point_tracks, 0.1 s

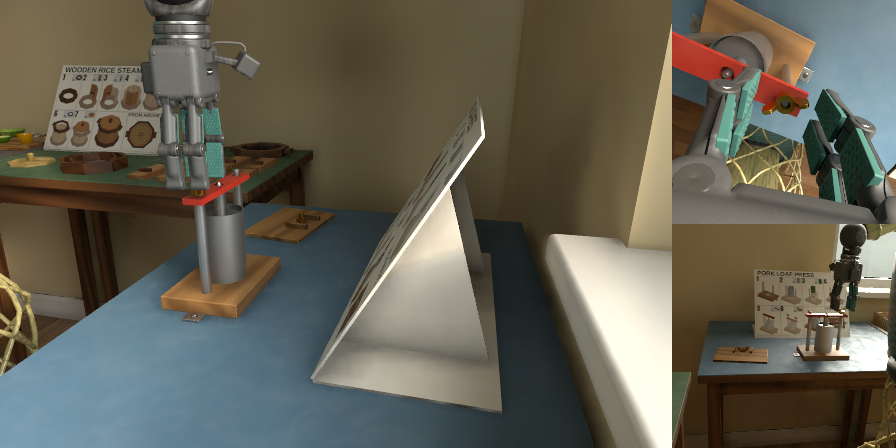R -175 -68 641, 1 94 33, -11 33 -94, 50. Base. Camera 329, 0 -95 -32
0: (185.2, 68.7, 0.601)
1: (205.1, 162.4, 0.673)
2: (184.8, 175.2, 0.608)
base: (0.000, 0.000, 0.000)

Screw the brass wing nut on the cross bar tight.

0: (185.4, 68.9, 0.601)
1: (193.4, 163.0, 0.672)
2: (197.9, 175.0, 0.609)
